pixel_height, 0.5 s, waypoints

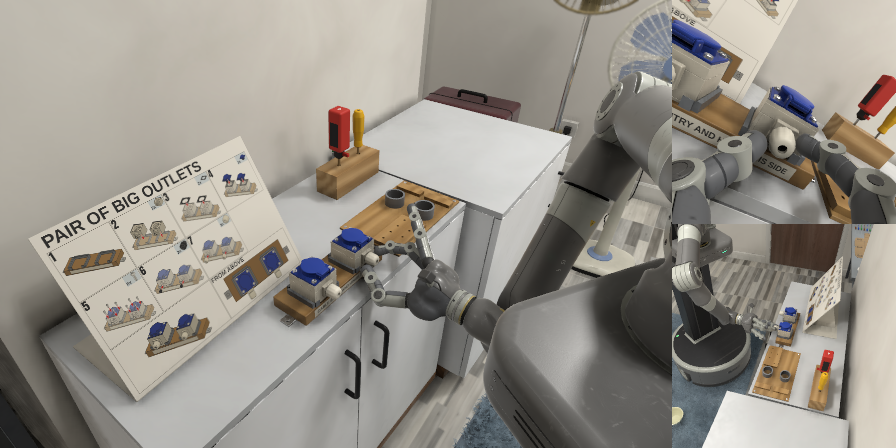R 80 623 741, -75 -2 66, 58 -49 65, 26, tips 0 -28 175, 30 124 158, 0 21 178, -30 124 157. Base. Camera 674, 0 58 81, 100 1 0

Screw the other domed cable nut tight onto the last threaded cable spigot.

R376260052506500494481t500505500i500500500m500491498r500500499 B500500500
